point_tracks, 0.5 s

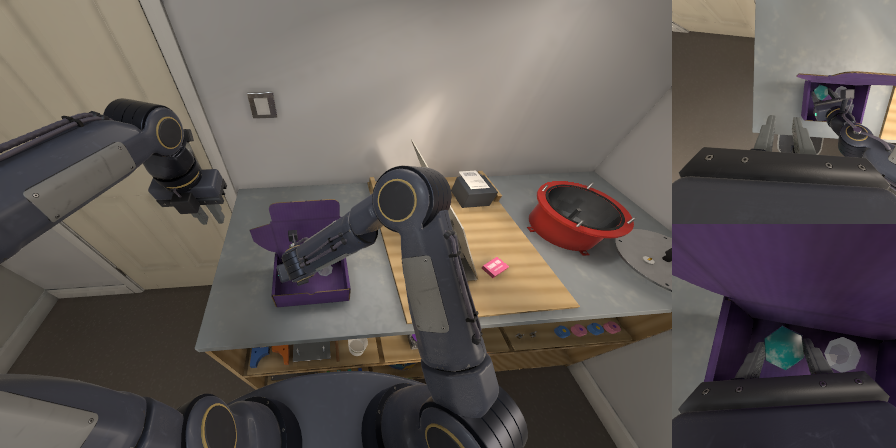R -120 150 792, -16 26 95, 94 -26 23, 54. L -267 -14 537, -1 53 85, 100 -6 5, 24. Base. Head -4 48. Camera 717, 0 -67 -74
0: (297.9, 266.7, 0.678)
1: (285.7, 274.1, 0.784)
2: (308.5, 266.8, 0.801)
10: (182.4, 178.2, 0.435)
11: (221.0, 215.9, 0.538)
12: (200.1, 217.1, 0.535)
base: (0.000, 0.000, 0.000)
head: (-0.077, 0.836)

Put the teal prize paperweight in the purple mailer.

0: (298.6, 268.0, 0.682)
1: (284.2, 275.6, 0.786)
2: (310.6, 267.4, 0.807)
10: (182.5, 178.2, 0.435)
11: (221.1, 215.9, 0.538)
12: (200.1, 217.1, 0.536)
